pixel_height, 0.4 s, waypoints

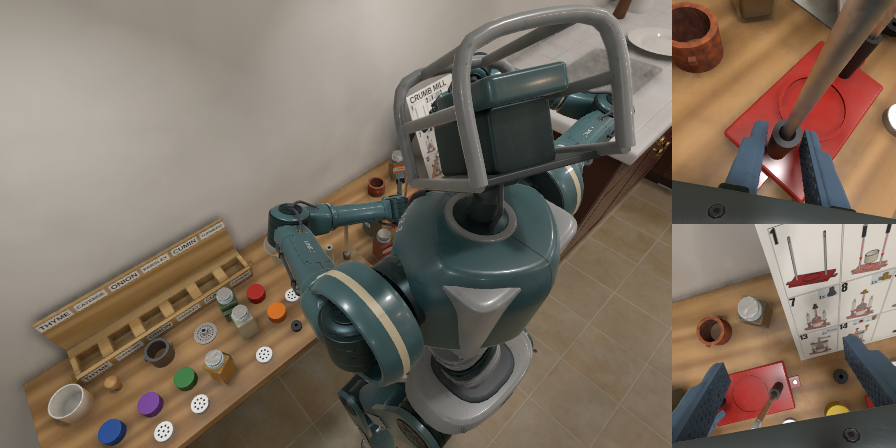R 268 654 948, -26 91 34, 80 0 60, 95. L 171 853 787, 23 72 66, 94 1 -33, 28. Base. Camera 905, -3 76 65, 100 4 0

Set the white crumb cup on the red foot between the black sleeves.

R437120252 L402207075500499500540 B500500500
